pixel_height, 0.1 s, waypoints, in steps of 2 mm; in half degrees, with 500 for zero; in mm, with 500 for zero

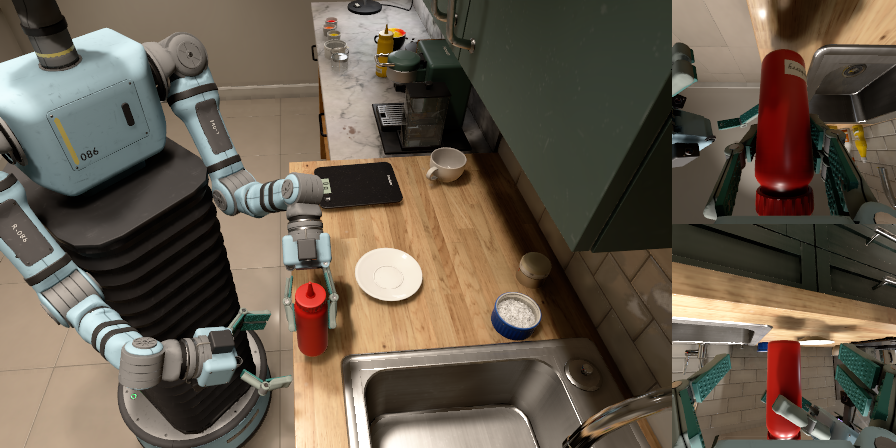R -102 748 432, 82 44 36, -40 -1 92, 120. L -40 684 451, 8 57 -82, 99 0 10, 55. Camera 1730, 0 71 71, 100 0 0

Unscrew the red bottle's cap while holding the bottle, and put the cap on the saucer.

R276348491 L311318523500500500490
